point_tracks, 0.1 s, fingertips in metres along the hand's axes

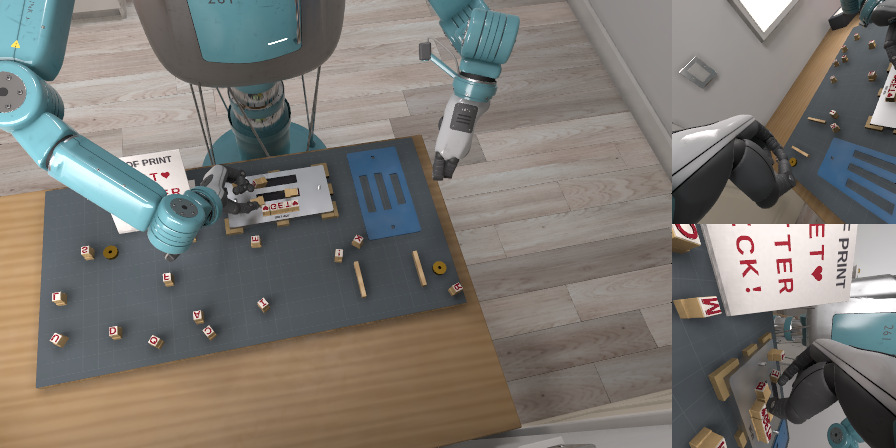R -162 -53 914, 60 16 79, -30 -87 40, 12, tips 15 28 124, 15 65 125, 7 43 74. L 174 -98 823, -5 43 90, 22 -88 43, 0, tips 17 -42 106, 19 -54 107, 7 -44 68. Base. Camera 876, 5 -43 -90
0: (197.7, 180.8, 0.819)
1: (251.6, 202.1, 0.908)
2: (247.8, 188.0, 0.920)
3 thumb: (0.015, 0.028, 0.124)
4 index: (0.015, 0.065, 0.125)
5 middle: (0.007, 0.043, 0.074)
10: (456.2, 122.6, 0.715)
11: (437.7, 161.1, 0.827)
12: (436.3, 170.8, 0.819)
13 thumb: (0.017, -0.042, 0.106)
14 index: (0.019, -0.054, 0.107)
15 middle: (0.007, -0.044, 0.068)
base: (0.000, 0.000, 0.000)

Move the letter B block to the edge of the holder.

0: (199.7, 183.6, 0.823)
1: (253.1, 204.0, 0.912)
2: (249.1, 190.1, 0.924)
5 middle: (0.006, 0.043, 0.074)
10: (456.3, 122.7, 0.715)
11: (437.8, 161.2, 0.827)
12: (436.3, 170.9, 0.819)
13 thumb: (0.018, -0.043, 0.106)
14 index: (0.019, -0.052, 0.106)
15 middle: (0.006, -0.044, 0.067)
